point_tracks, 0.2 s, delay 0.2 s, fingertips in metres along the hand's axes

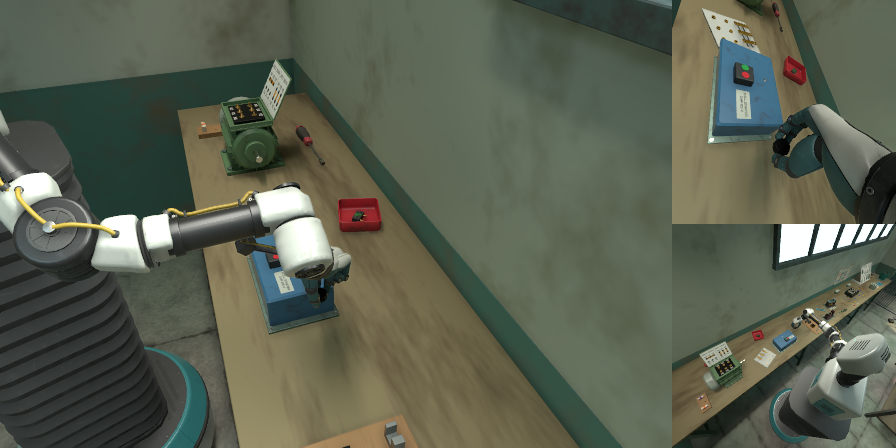R -31 128 878, 2 80 60, 25 -59 77, 21, tips 15 28 124, 24 63 126, 6 64 125, -10 41 57, -21 40 52. Base. Camera 747, -1 -80 -60
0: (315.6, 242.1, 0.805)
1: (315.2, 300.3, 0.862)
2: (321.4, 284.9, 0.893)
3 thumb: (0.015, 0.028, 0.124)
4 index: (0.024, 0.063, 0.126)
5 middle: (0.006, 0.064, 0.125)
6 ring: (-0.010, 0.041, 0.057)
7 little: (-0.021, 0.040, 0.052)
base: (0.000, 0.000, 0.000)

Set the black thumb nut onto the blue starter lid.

0: (310.0, 224.9, 0.837)
1: (312.9, 279.5, 0.899)
2: (312.7, 270.2, 0.920)
3 thumb: (0.017, 0.049, 0.118)
4 index: (0.022, 0.051, 0.122)
5 middle: (0.006, 0.054, 0.122)
6 ring: (-0.010, 0.042, 0.056)
7 little: (-0.021, 0.041, 0.051)
